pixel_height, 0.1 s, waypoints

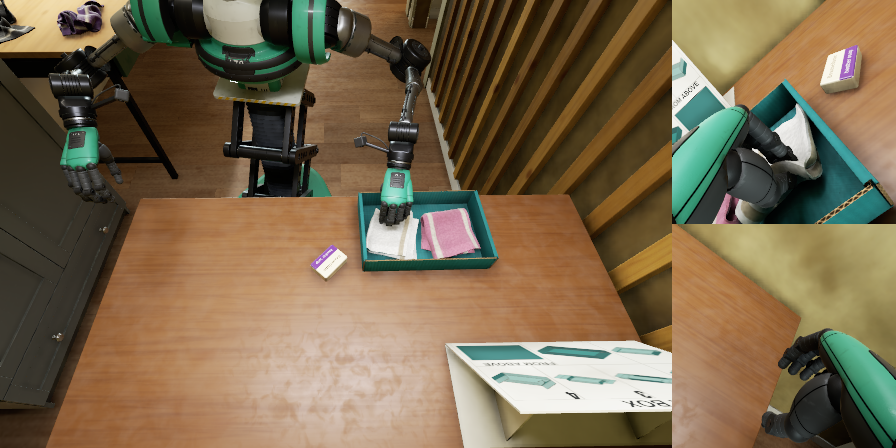R -512 605 494, 12 97 -22, 10 -23 -97, 53, tips 15 13 124, 21 81 125, 4 82 125, -13 81 121, -28 83 110. L 126 733 493, -5 98 -20, 11 21 97, 4, tips 11 -31 124, 21 -49 125, 4 -50 127, -13 -49 122, -28 -49 110. Base. Camera 774, 0 84 55, 100 0 0

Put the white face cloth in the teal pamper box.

R112187169499500500499t500500500i500499500m500500500r500499500 L383218040499500500496t505488498i500496500m500496498r500492500l500492500 B501500500
